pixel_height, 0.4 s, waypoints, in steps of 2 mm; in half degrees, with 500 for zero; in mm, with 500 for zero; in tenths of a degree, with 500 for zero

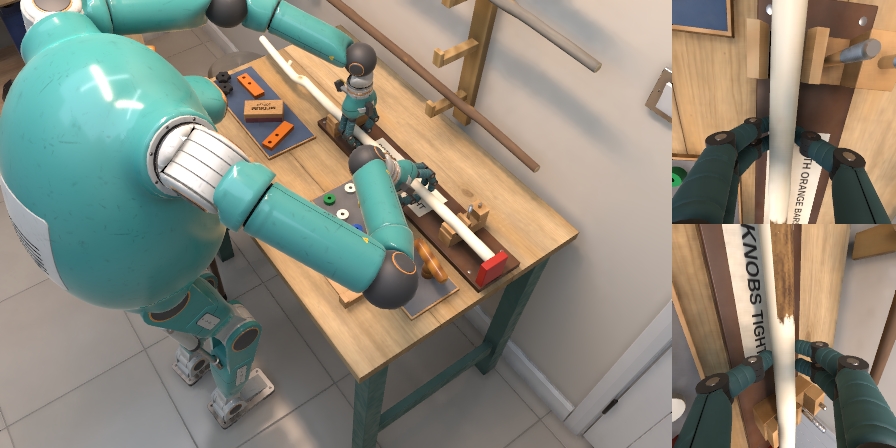R 188 1044 877, 56 76 34, 61 -65 45, 19, tips 0 -19 145, 12 18 146, -12 18 146. L 53 1061 1065, 2 100 2, 80 -3 60, 11, tips 0 14 146, 12 -13 147, -12 -14 147. Base. Camera 1849, 0 80 60, 100 0 0

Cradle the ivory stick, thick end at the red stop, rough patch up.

R420190402500500500485t500510497i500492497m500491497 L358136395500500500501t500500500i500500500m500500500 B500500500
